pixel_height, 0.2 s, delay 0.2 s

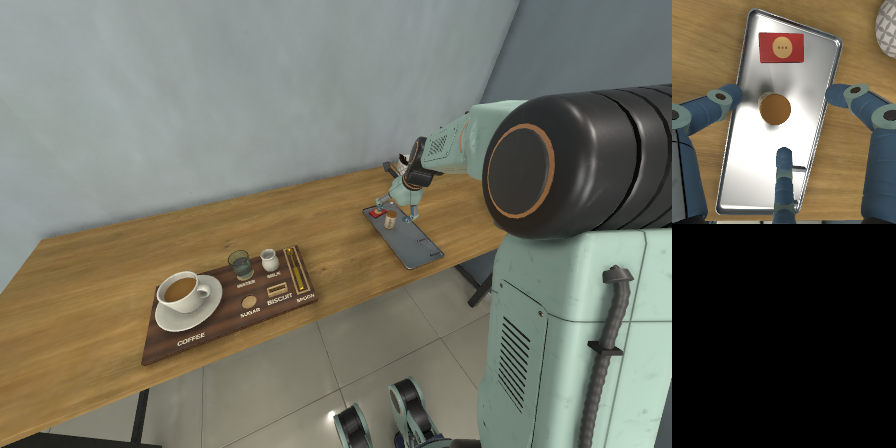R 192 455 569, -6 90 42, 99 0 13, 81, tips 0 -49 146, 42 25 147, -42 24 147. Base. Head -22 43. Camera 550, 0 68 73, 100 0 0

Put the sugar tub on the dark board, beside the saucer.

R393211074500500500473t500515500i487492500m513492500 B500500500
